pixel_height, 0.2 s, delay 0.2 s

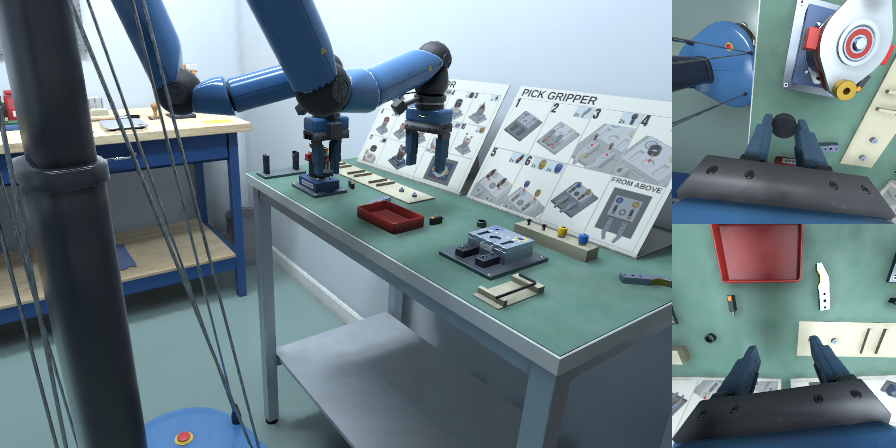R 206 273 1115, 0 100 0, -69 0 72, 70. L -19 298 1147, 1 100 0, 85 -1 53, 33. Base. Camera 380, 0 36 93, 100 -1 0

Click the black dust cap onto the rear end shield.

R424162107 L321131159501477491492 B500500500
